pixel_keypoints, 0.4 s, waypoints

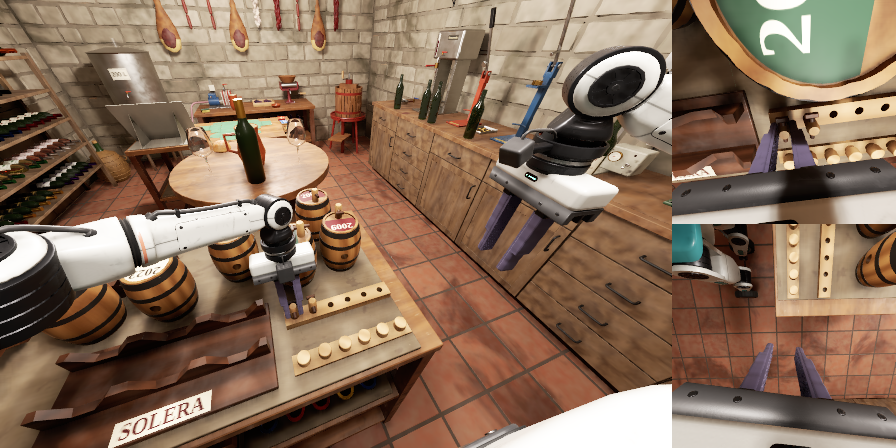R 286 52 399, 0 78 63, -16 -62 77, 38. L -102 206 540, 7 89 46, 94 -21 26, 19. Base. Head -19 39. Camera 561, 0 -78 -63

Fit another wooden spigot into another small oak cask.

R694456503671561502646525502 L441548454456608456447612468 B500500500
